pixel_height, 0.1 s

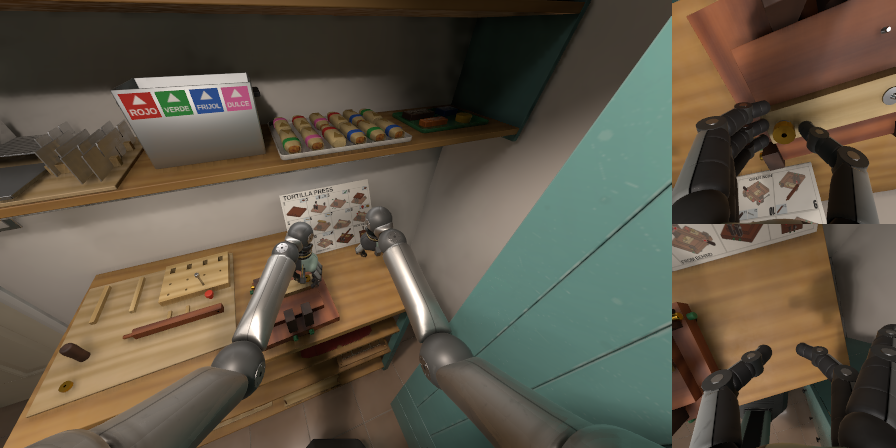R 131 637 560, 4 95 30, 99 -8 14, 27, tips 0 -23 145, 23 101 130, 0 22 147, -23 101 131. L -109 700 488, -1 100 1, -100 -1 1, 34, tips 0 26 145, 23 -24 146, 0 -25 147, -23 -24 146. Base. Head 0 41. Camera 810, 0 66 75, 100 0 0

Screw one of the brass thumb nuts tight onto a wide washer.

R370252173500500500499t500500500i500502498m500500500r500502498 L307278110500442499499t500500500i500500500m500500500r500500500 B500500500
